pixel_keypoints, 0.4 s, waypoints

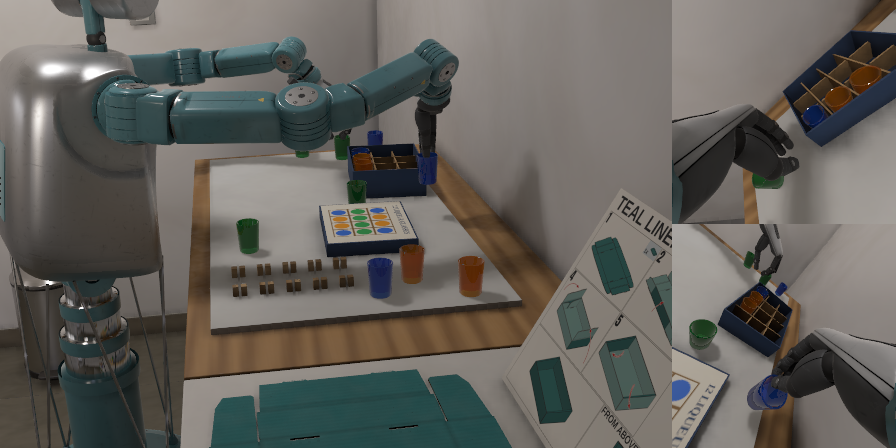R 184 -148 1749, 2 94 33, 12 -33 94, 0, tips 15 40 124, 22 53 126, 5 53 125. L 2 -219 2096, 3 94 35, -99 8 -12, 14, tips 15 -32 124, 21 -61 125, 4 -61 125. Base. Camera 613, -3 -94 -34

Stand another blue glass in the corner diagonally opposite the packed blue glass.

R588302500588391500588387500t501508497i499494498m500498499 L498292500491365500507364500t500500500i500500500m500500500 B516543588
